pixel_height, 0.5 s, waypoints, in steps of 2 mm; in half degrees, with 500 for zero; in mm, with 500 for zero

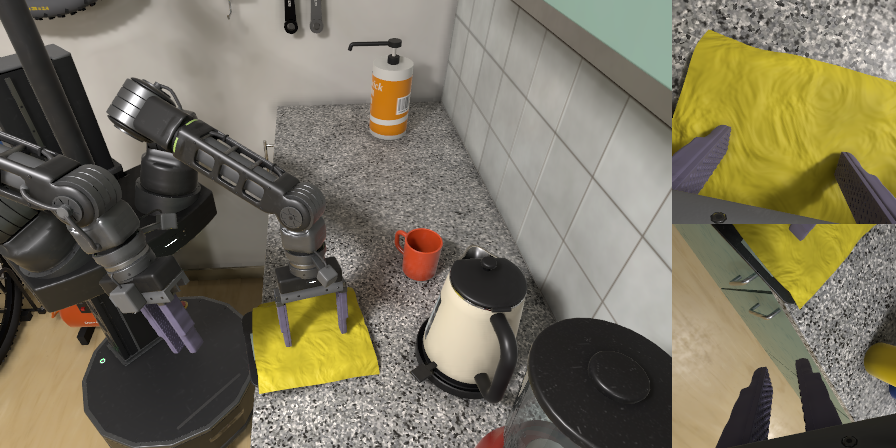R -233 593 399, 35 91 -23, 89 -40 -24, 24. L -40 716 505, 7 97 -23, -96 0 -27, 96. Camera 1650, 0 66 75, 100 0 0

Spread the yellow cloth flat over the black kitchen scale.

L311312488500500500514
